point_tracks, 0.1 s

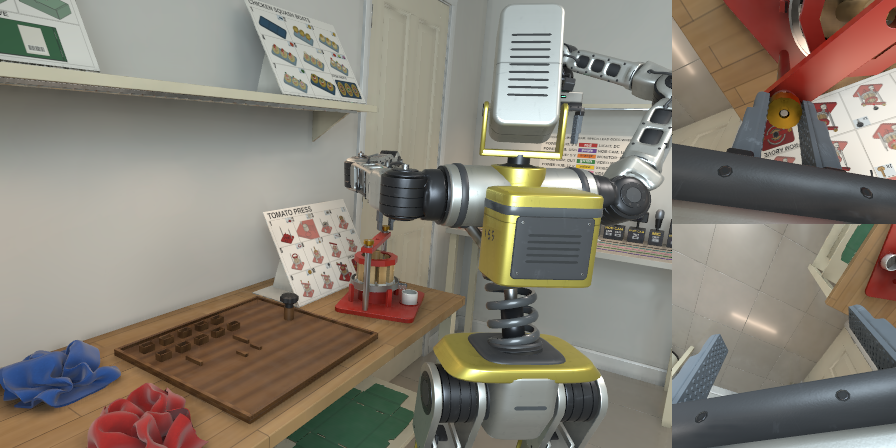R 578 -228 1287, -4 98 19, -100 -3 -8, 110. L 156 8 1536, -4 98 19, -95 2 -31, 27. Base. Camera 522, 4 -98 -20
0: (557.6, 90.9, 1.264)
1: (575.0, 138.4, 1.292)
2: (528.2, 136.5, 1.282)
10: (386.4, 187.9, 1.513)
11: (377.4, 225.6, 1.529)
12: (390.9, 225.2, 1.543)
base: (0.000, 0.000, 0.000)

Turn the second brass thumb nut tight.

0: (557.7, 90.7, 1.263)
1: (575.2, 138.2, 1.291)
2: (528.3, 136.3, 1.281)
10: (386.2, 187.9, 1.512)
11: (378.2, 225.2, 1.536)
12: (390.1, 225.8, 1.533)
